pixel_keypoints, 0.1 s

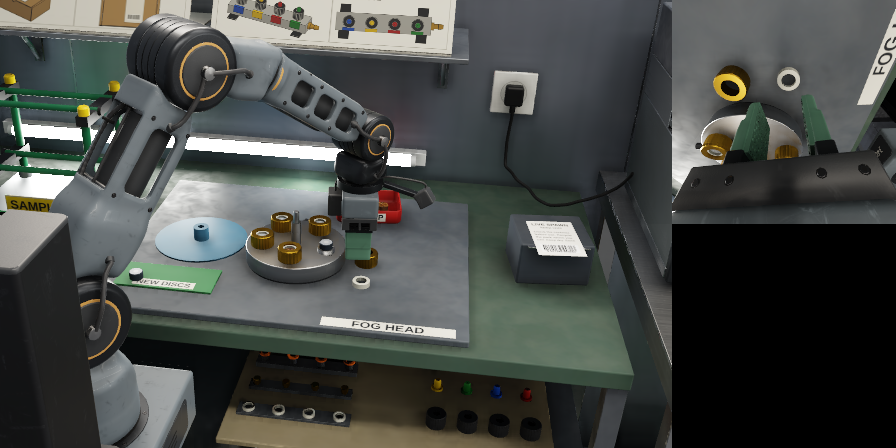R 34 32 1264, -2 88 47, 0 47 -88, 36. Base. Camera 698, 3 -88 -47

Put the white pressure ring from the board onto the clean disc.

R528454506525542506526569506
